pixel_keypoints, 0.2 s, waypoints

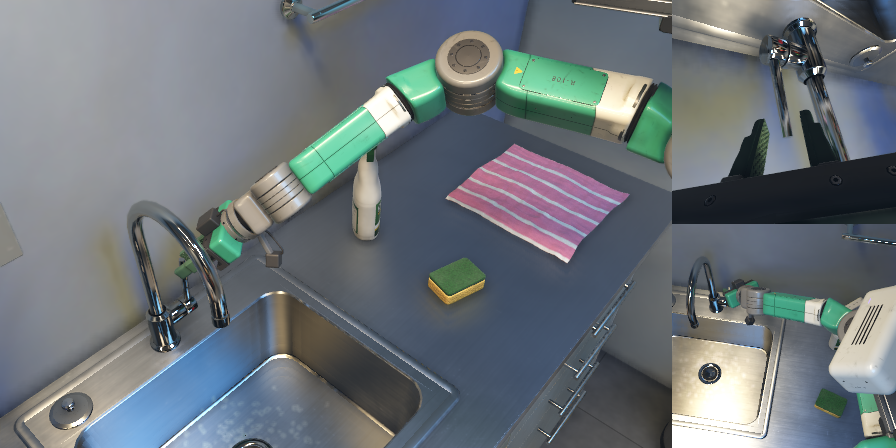R -255 65 1080, -76 51 40, 0 62 -79, 34. Base. Camera 910, 0 -75 -66

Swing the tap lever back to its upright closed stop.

R422477479373518480368550479 B500500500
